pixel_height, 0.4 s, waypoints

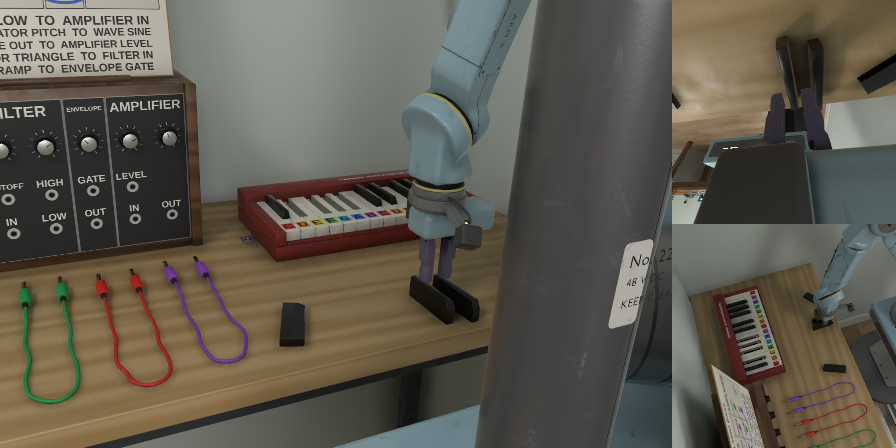R 132 359 746, 0 100 0, 89 1 45, 18. Camera 415, 1 37 93, 100 -4 0

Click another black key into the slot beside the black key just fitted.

R429285034500499500500
